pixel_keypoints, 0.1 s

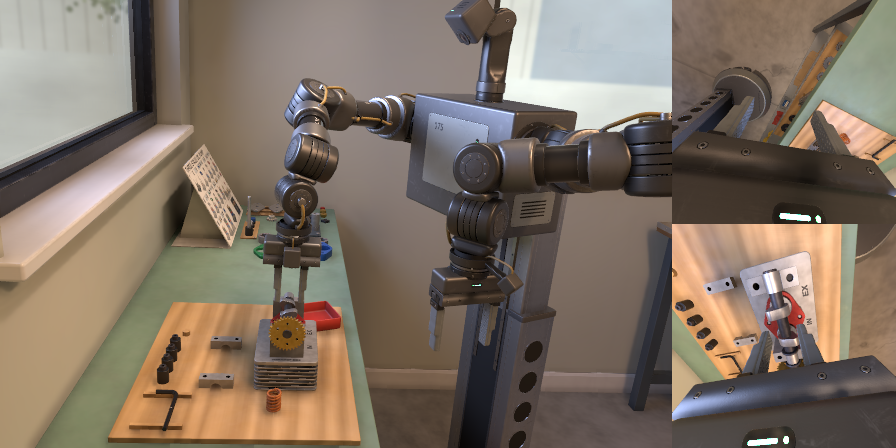R -94 144 1178, -8 95 30, 99 6 8, 36. L 203 188 954, -6 95 30, -95 3 -30, 80. Base. Camera 1533, 6 -95 -30

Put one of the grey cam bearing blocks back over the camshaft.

R455494523435576522471578523 L632569500595674500649666500
